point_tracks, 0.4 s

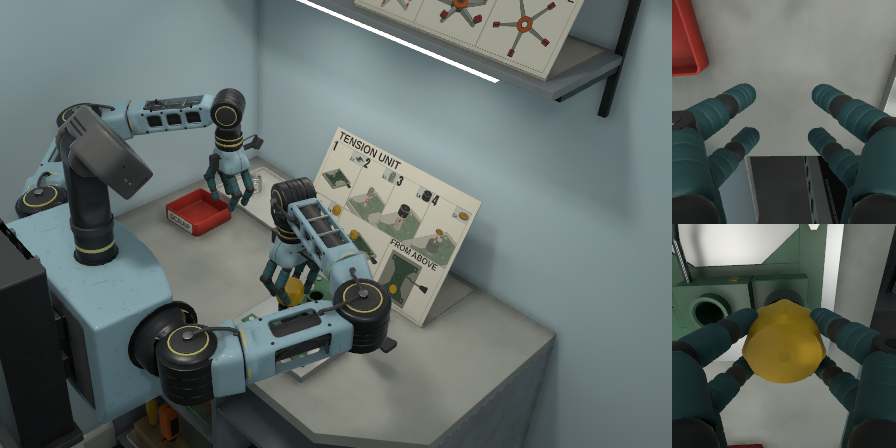R -91 131 1605, -6 81 58, -72 37 -59, 33, tips 19 -24 130, 19 25 131, -19 26 130, -19 -26 131. L -236 -59 1789, -6 82 57, 70 45 -56, 38, tips 19 27 131, 19 -27 131, -19 -27 131, -19 27 131. Base. Camera 1954, 6 -81 -58
0: (291.1, 240.2, 1.535)
1: (299.3, 282.8, 1.620)
2: (279.2, 293.9, 1.589)
3: (0.019, -0.024, 0.130)
4: (0.019, 0.025, 0.131)
5: (-0.019, 0.026, 0.130)
6: (-0.019, -0.026, 0.131)
10: (228.1, 149.8, 1.720)
11: (237.1, 202.2, 1.773)
12: (220.9, 191.1, 1.805)
13: (0.019, 0.027, 0.131)
14: (0.019, -0.027, 0.131)
15: (-0.019, -0.027, 0.131)
16: (-0.019, 0.027, 0.131)
base: (0.000, 0.000, 0.000)

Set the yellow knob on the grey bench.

0: (290.2, 239.3, 1.533)
1: (286.7, 281.4, 1.618)
2: (290.8, 293.7, 1.588)
3: (0.018, 0.000, 0.119)
4: (0.019, -0.014, 0.110)
5: (-0.019, -0.014, 0.109)
6: (-0.019, 0.015, 0.109)
10: (227.9, 149.8, 1.720)
11: (237.0, 202.2, 1.772)
12: (220.7, 191.0, 1.805)
14: (0.019, -0.027, 0.132)
15: (-0.019, -0.027, 0.132)
16: (-0.019, 0.027, 0.132)
